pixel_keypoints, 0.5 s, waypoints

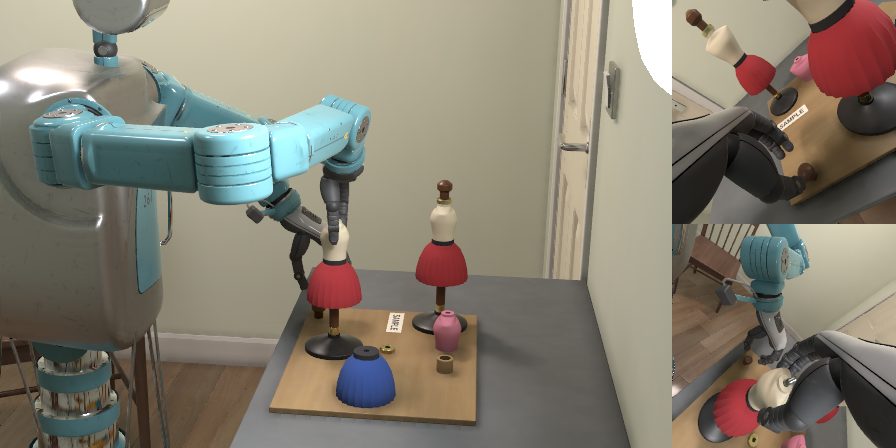R 0 7 1723, -1 95 30, 7 -30 95, 53, tips 16 12 124, 24 80 125, 7 80 125. L -30 102 1894, 0 96 29, -100 0 0, 35, tips 15 -22 124, 24 -72 125, 6 -72 126. Base. Camera 1504, 1 -96 -29

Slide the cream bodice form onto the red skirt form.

R499389499497510497500488501t500497500i500504500m500504500 L482488500464586500498586500t500500500i500500500m500500500 B500500500
